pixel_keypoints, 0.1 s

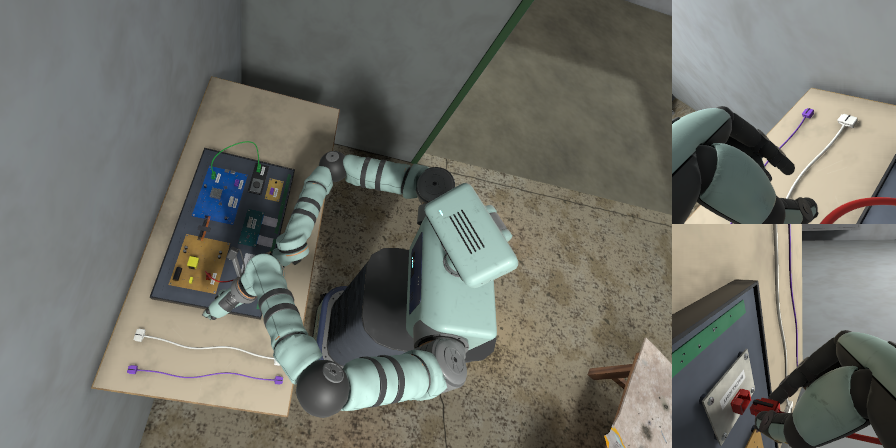R -263 177 1078, -81 17 56, -14 87 -47, 3, tips 14 28 104, 13 50 105, 6 37 52. L -303 199 953, -50 17 85, 53 -71 46, 14, tips 13 -20 104, 13 -58 105, 5 -36 62. Base. Camera 1960, 21 -42 -88

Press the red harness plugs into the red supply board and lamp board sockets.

R435587499406590500405598504t500507498i501493498m500500501 L389619501380612499373625503t500500500i500500500m500500500 B500500500
